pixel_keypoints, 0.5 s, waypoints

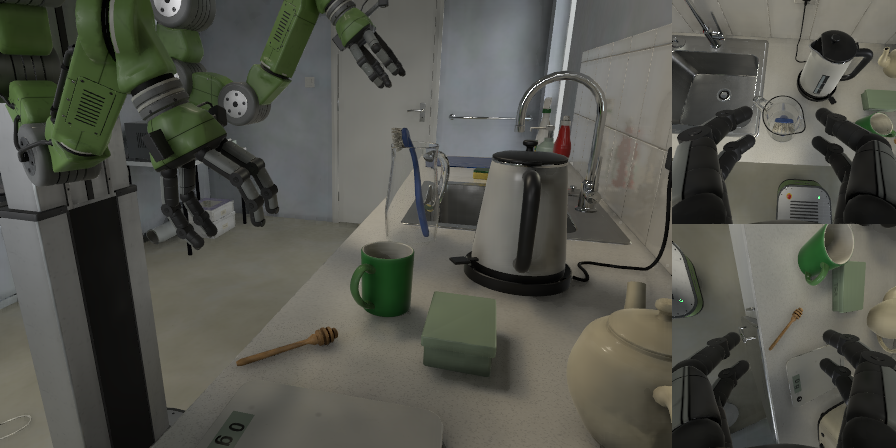R -131 -3 570, 44 86 27, 84 -28 -48, 90, tips 18 -55 147, 18 51 147, -18 51 147, -18 -51 147. L 111 -306 933, 61 79 5, -29 29 -91, 68, tips 18 42 147, 18 -42 147, -18 -42 146, -18 42 147. Camera 339, -1 -95 -30

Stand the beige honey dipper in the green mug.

R377382521392533459449490573t500516500i500486500m500486500r500514500 L517207500548277503556278497t500500500m500500500r500500500
